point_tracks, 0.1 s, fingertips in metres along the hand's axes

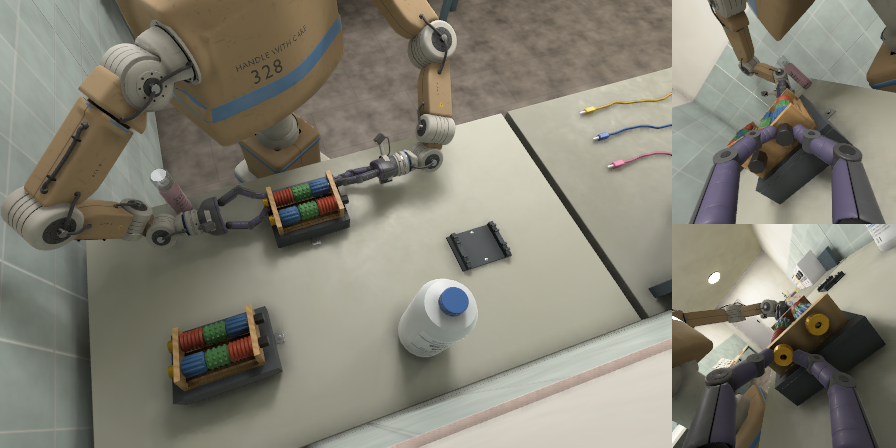R -180 -49 928, 95 -28 14, 21 91 36, 18, tips 0 -18 146, 0 17 146. L 8 -108 954, -95 28 -14, -21 -26 94, 16, tips 0 17 146, 0 -15 146. Base. Camera 882, 0 -45 -90
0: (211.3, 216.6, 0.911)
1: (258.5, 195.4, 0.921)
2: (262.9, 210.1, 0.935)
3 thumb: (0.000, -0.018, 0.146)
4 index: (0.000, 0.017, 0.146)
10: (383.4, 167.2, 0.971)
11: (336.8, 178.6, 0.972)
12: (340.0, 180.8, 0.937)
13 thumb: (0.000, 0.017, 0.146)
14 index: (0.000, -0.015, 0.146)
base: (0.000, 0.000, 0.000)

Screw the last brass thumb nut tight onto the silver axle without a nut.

0: (210.4, 217.0, 0.911)
1: (258.4, 198.7, 0.924)
2: (261.2, 207.8, 0.933)
3 thumb: (0.000, -0.006, 0.141)
4 index: (0.000, -0.002, 0.139)
10: (383.8, 167.2, 0.971)
11: (337.8, 179.0, 0.964)
12: (339.6, 180.3, 0.944)
13 thumb: (0.000, 0.005, 0.140)
14 index: (0.000, 0.004, 0.138)
